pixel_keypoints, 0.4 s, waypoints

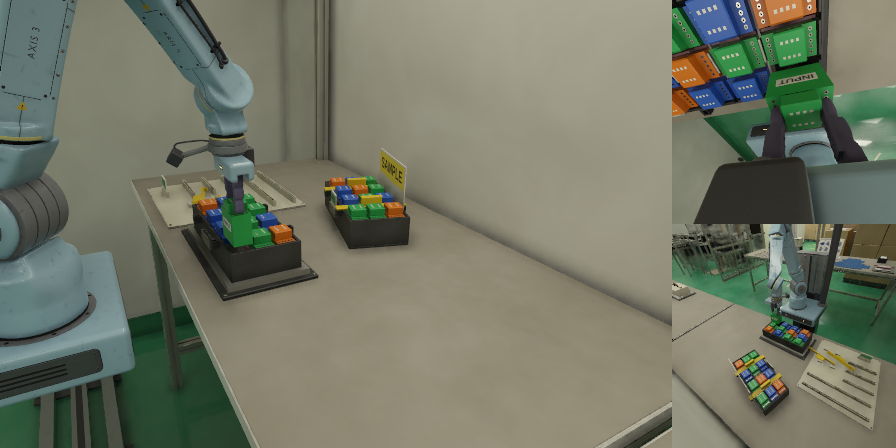R -193 -47 876, -1 93 38, 48 34 -81, 35. Base. Camera 441, 1 -93 -38

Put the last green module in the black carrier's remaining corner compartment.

R393397518394484513402496521 B500500500
